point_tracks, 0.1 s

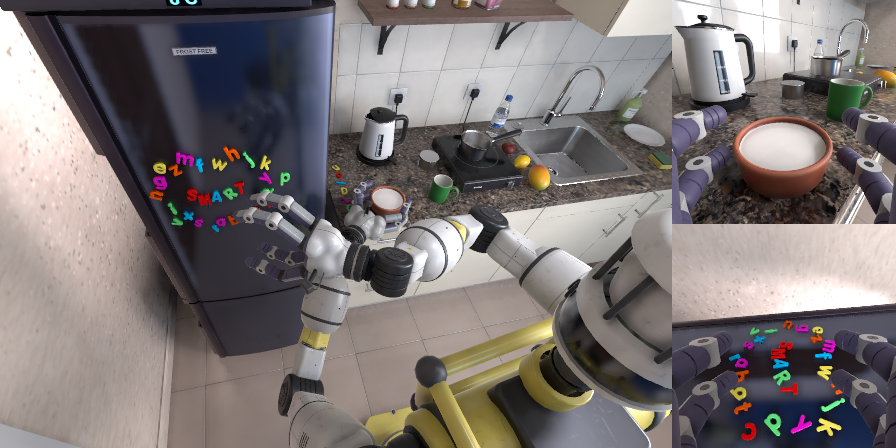R -195 23 836, -94 -24 23, 2 -72 -70, 129, tips 29 -77 235, 29 78 235, -29 78 235, -29 -78 235. L 199 -97 1375, 54 -56 64, 84 45 -31, 148, tips 29 87 234, 29 -87 235, -29 -87 235, -29 87 235. Camera 1023, 6 -64 -76
0: (299.8, 245.3, 0.809)
1: (258.3, 252.8, 0.888)
2: (249.5, 209.5, 0.784)
3: (0.029, -0.077, 0.235)
4: (0.029, 0.078, 0.235)
5: (-0.029, 0.078, 0.235)
6: (-0.029, -0.078, 0.235)
10: (370.9, 214.9, 1.298)
11: (404.1, 207.7, 1.348)
12: (366.7, 189.7, 1.401)
13: (0.029, 0.087, 0.234)
14: (0.029, -0.087, 0.235)
15: (-0.029, -0.087, 0.235)
16: (-0.029, 0.087, 0.235)

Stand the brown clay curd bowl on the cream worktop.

0: (299.7, 245.4, 0.809)
1: (258.2, 252.9, 0.888)
2: (249.3, 209.5, 0.784)
3: (0.029, -0.078, 0.235)
5: (-0.029, 0.079, 0.235)
10: (366.7, 218.8, 1.265)
11: (400.9, 211.5, 1.316)
12: (362.8, 192.8, 1.368)
14: (0.029, -0.086, 0.234)
15: (-0.029, -0.086, 0.234)
